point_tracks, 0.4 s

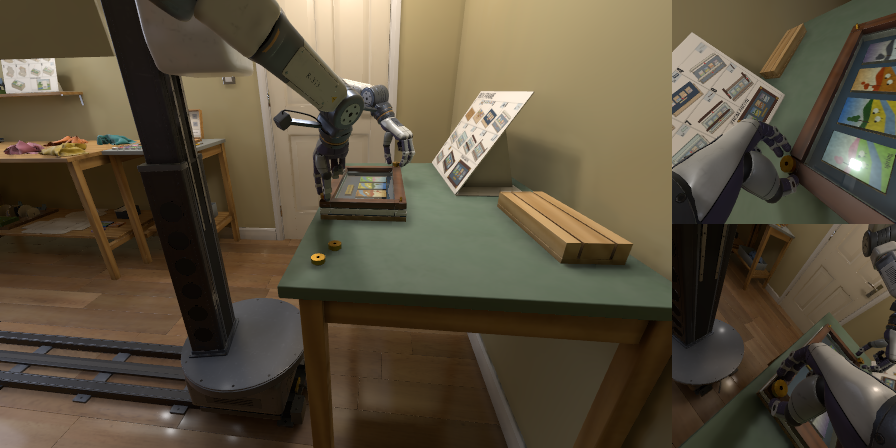R -26 -75 710, 3 92 39, -21 -38 90, 34, tips 15 22 124, 23 71 126, 6 71 126, -10 40 66, -21 39 60. L 198 -206 995, 2 91 41, -74 -26 62, 34, tips 15 -22 124, 24 -71 125, 6 -71 125, -10 -40 66, -21 -39 60. Base. Camera 1078, -3 -92 -40
0: (321.4, 138.2, 0.663)
1: (326.2, 194.2, 0.685)
2: (322.1, 187.8, 0.734)
3: (0.015, 0.022, 0.124)
4: (0.023, 0.071, 0.126)
5: (0.006, 0.071, 0.126)
6: (-0.010, 0.040, 0.066)
7: (-0.021, 0.039, 0.060)
10: (397.5, 122.0, 0.946)
11: (388.2, 159.3, 1.012)
12: (402.5, 161.4, 0.979)
13: (0.015, -0.022, 0.124)
14: (0.024, -0.071, 0.125)
15: (0.006, -0.071, 0.125)
16: (-0.010, -0.040, 0.066)
17: (-0.021, -0.039, 0.060)
base: (0.000, 0.000, 0.000)

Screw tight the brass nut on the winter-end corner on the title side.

0: (321.6, 138.2, 0.663)
1: (333.7, 192.5, 0.696)
2: (314.9, 189.3, 0.724)
3: (0.015, 0.021, 0.124)
7: (-0.021, 0.039, 0.059)
10: (397.8, 121.9, 0.947)
11: (387.4, 160.5, 0.995)
12: (404.1, 159.9, 0.995)
16: (-0.010, -0.040, 0.067)
